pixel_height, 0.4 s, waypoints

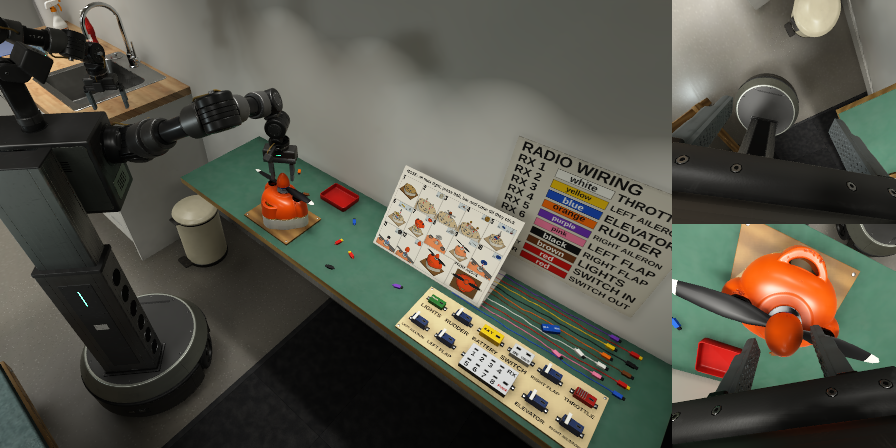R -186 926 1214, 0 100 0, -99 0 12, 58. L -880 824 1531, 0 100 0, 99 0 10, 110. Base. Camera 1113, 0 69 72, 100 0 0

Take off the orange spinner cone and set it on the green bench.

R282180168499499500500 L110105289 B500500500
